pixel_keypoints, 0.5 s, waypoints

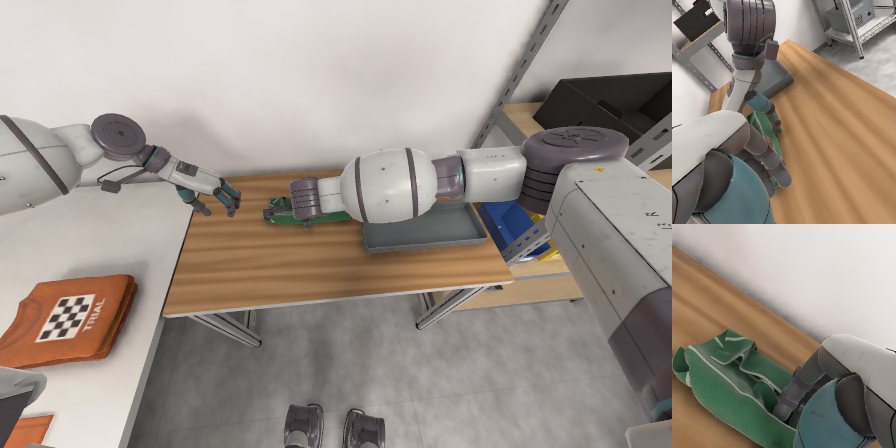R -93 -27 764, -1 55 83, -10 -83 55, 28, tips 21 28 154, 29 77 154, 6 76 155. L -329 -38 658, 0 57 82, -100 6 -4, 45, tips 21 -25 153, 30 -90 154, 6 -90 154. Camera 1433, 0 -57 -82

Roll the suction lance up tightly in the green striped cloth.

R467451508471492516471482499t500512500i500491500m500490500 L361432502369479501396477502t500500500i500499500m500500500
